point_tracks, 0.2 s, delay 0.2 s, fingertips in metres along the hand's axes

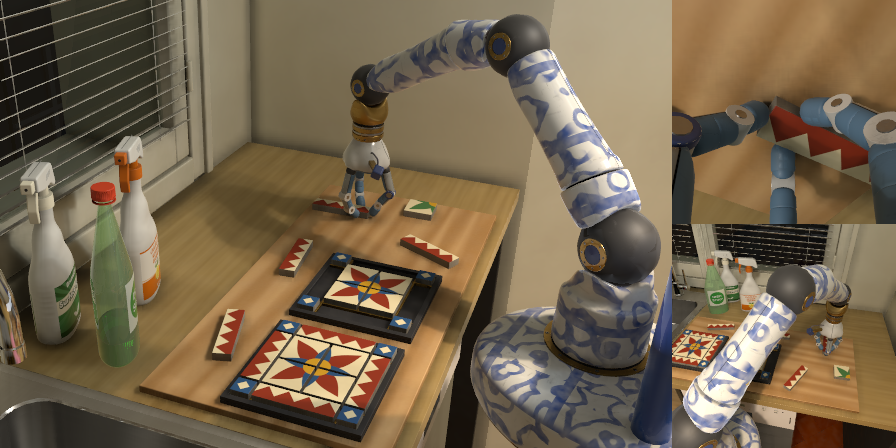R 54 -32 1596, -4 89 46, -94 -18 28, 27, tips 0 -20 145, 19 10 146, -20 11 146. Base. Camera 725, 4 -89 -45
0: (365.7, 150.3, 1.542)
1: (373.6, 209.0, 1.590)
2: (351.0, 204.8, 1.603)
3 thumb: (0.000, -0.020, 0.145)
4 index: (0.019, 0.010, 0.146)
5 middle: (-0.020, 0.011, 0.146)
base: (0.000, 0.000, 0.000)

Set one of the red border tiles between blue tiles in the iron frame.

0: (366.7, 139.8, 1.528)
1: (371.2, 198.5, 1.579)
2: (355.6, 195.8, 1.587)
3 thumb: (0.000, -0.014, 0.143)
4 index: (0.008, 0.006, 0.141)
5 middle: (-0.009, 0.006, 0.141)
